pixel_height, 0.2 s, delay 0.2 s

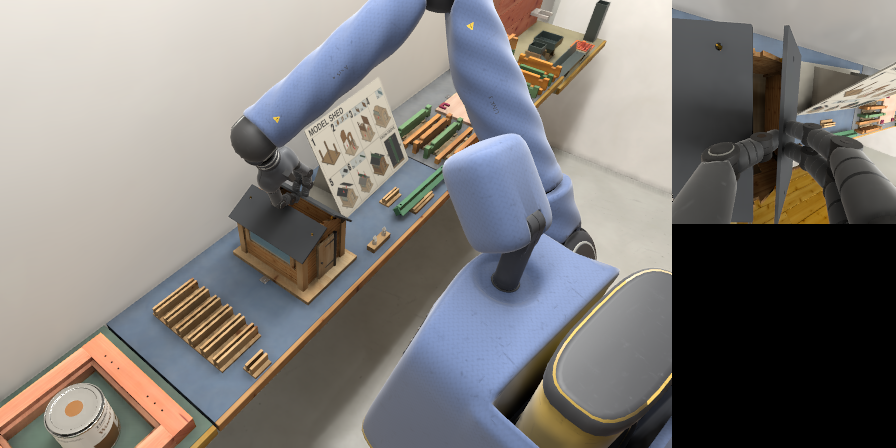R -80 855 969, 30 87 39, 55 -49 68, 0, tips 0 -12 176, 15 10 177, -15 10 176. Base. Camera 1066, 1 70 71, 100 -2 0

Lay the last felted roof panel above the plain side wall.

R296193209489500509500t500510495i500495498m500495498 B500500500
